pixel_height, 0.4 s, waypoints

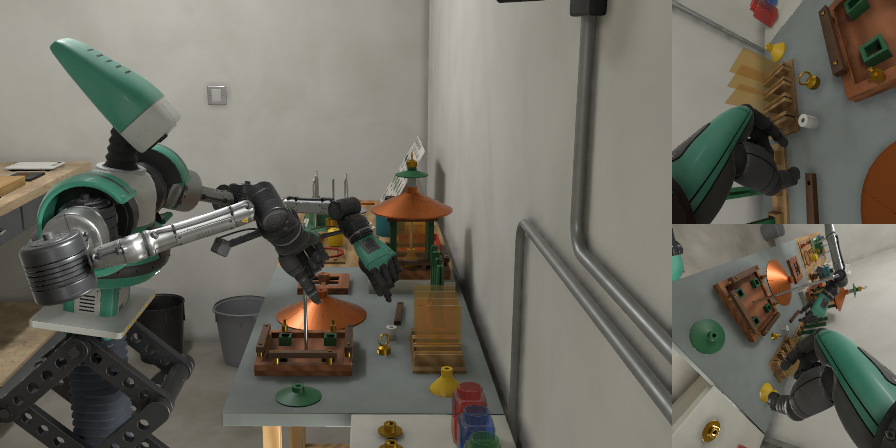R -46 459 1399, 46 89 3, -9 1 100, 19, tips 15 23 125, 15 71 125, 6 44 74, -10 40 66, -21 39 59. L 103 612 1849, 32 94 12, -38 0 93, 17, tips 15 -24 125, 15 -70 126, 6 -43 74, -10 -40 66, -21 -39 59. Base. Camera 700, 0 23 97, 100 1 0

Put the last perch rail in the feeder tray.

R312291241500500500501t500500500i500500500m500500500r500500500l500500500 L390288086498450503501t500500500i500500500m500500500r500500500l500500500 B500500500
